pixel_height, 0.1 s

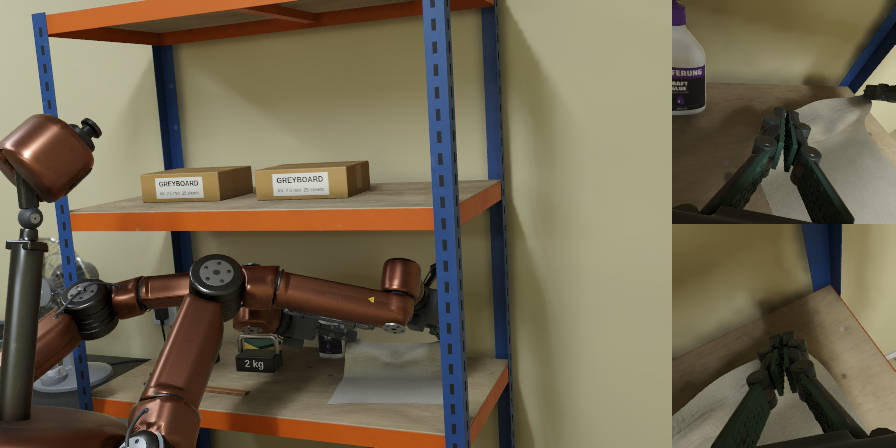R 203 505 1671, 38 63 68, 84 8 -54, 2. L -9 506 1708, 73 39 56, 63 -8 -77, 1. Camera 603, -1 14 99, 100 7 0

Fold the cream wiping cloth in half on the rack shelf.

R439331115509503499498 L341333113503503493499
